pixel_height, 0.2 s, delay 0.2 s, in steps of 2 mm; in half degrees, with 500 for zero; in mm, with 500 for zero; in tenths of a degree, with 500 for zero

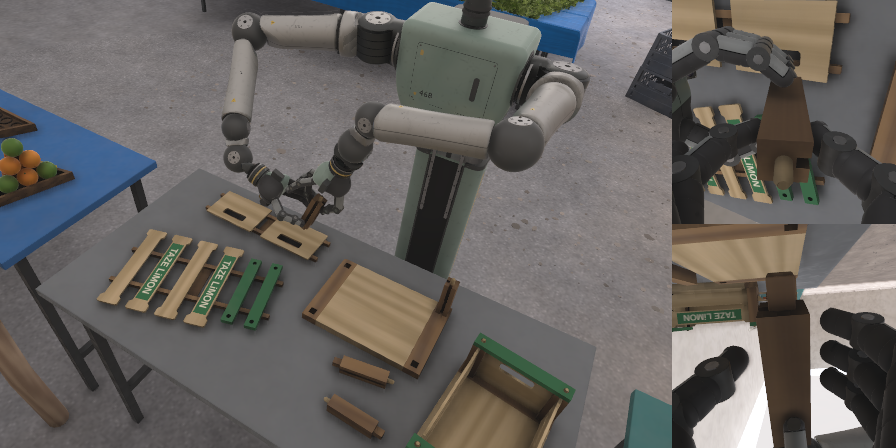R -27 865 936, 80 39 -46, 50 0 87, 48, tips 0 -33 144, 23 32 147, 0 32 147, -23 32 147. L 1 815 922, -33 92 20, 77 39 -51, 24, tips 0 22 144, 23 -76 146, 0 -20 146, -23 -75 146. Base. Camera 1827, 4 69 72, 100 -6 0

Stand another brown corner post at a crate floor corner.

R300209484500500500506t500496500i500503500m500503500r500503500 L323208501497499493485t500488497i500499499m500517494r500499500 B500500500
